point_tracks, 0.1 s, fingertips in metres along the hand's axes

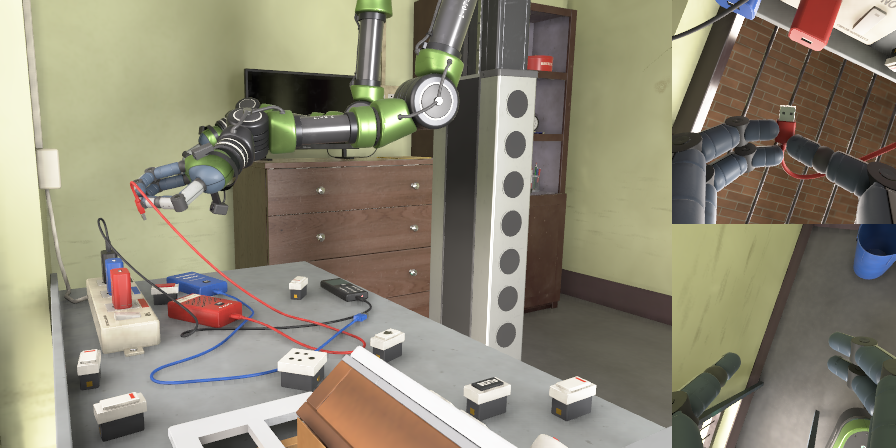R -404 -141 1524, -50 84 19, 56 15 81, 78, tips 0 -48 145, 12 47 147, -12 47 147. L -293 -32 787, -80 44 -40, 57 38 -73, 3, tips 0 11 128, 12 -13 131, -12 -7 130. Base. Camera 1003, 0 -99 -16
0: (214.3, 137.8, 1.500)
1: (181.6, 170.1, 1.484)
2: (207.9, 177.7, 1.563)
3 thumb: (0.000, -0.048, 0.145)
4 index: (0.012, 0.047, 0.147)
5 middle: (-0.012, 0.047, 0.147)
10: (210.5, 169.2, 0.835)
11: (140.7, 204.2, 0.778)
12: (136.0, 198.6, 0.795)
13 thumb: (0.000, 0.011, 0.128)
14 index: (0.012, -0.013, 0.131)
15 middle: (-0.012, -0.007, 0.130)
base: (0.000, 0.000, 0.000)

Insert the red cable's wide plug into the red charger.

0: (214.2, 137.7, 1.500)
1: (181.6, 170.1, 1.483)
2: (207.9, 177.7, 1.563)
5 middle: (-0.012, 0.047, 0.146)
10: (199.3, 180.0, 0.834)
11: (121.2, 197.5, 0.771)
12: (119.0, 195.2, 0.788)
13 thumb: (0.000, -0.006, 0.116)
14 index: (0.012, 0.003, 0.122)
15 middle: (-0.012, 0.006, 0.121)
